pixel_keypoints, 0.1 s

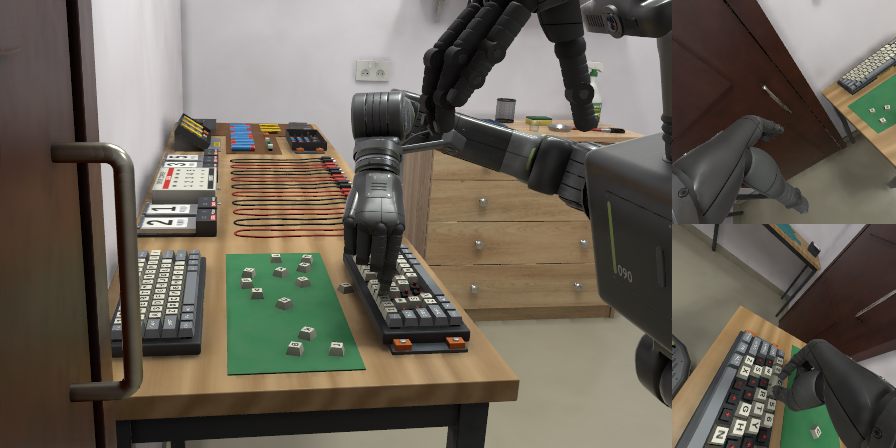R 62 72 915, -4 96 29, -4 29 -96, 1, tips 15 36 125, 16 60 126, 7 44 68, -10 40 60, -21 40 54. L 130 -81 521, -4 96 29, 99 -1 17, 96, tips 15 12 123, 21 -106 124, 4 -106 125, -13 -107 122, -28 -104 102. Base. Camera 387, 4 -96 -29

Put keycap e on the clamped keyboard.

R564450503557579500559586505t501507498i501494498m500500501r500500500l500500500 L692108500745336500598334500 B500500500
